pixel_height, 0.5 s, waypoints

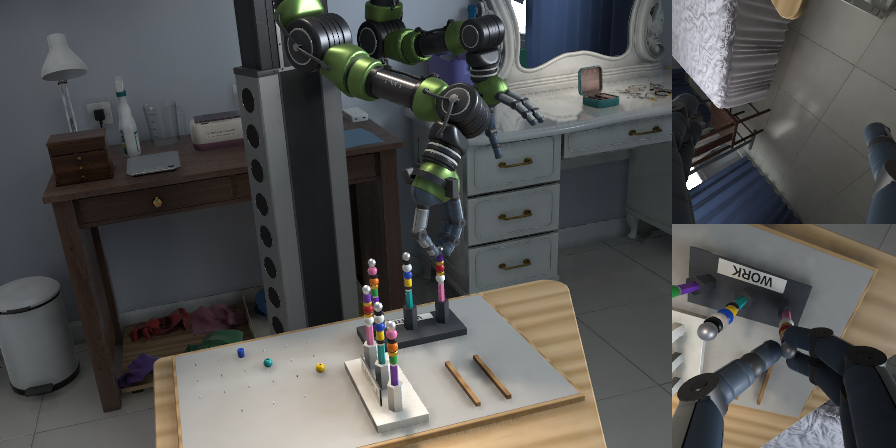R 133 499 1119, 0 100 0, 79 0 61, 2, tips 0 -11 145, 12 9 146, -12 9 146. L 358 424 1516, 38 76 -53, -40 65 64, 126, tips 0 75 145, 12 -74 147, -12 -74 147. Base. Camera 670, -3 37 93, 100 9 0

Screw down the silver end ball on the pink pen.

R437246171500500500517t500492500i500509501m500510500 L515135246500500501500 B500500500
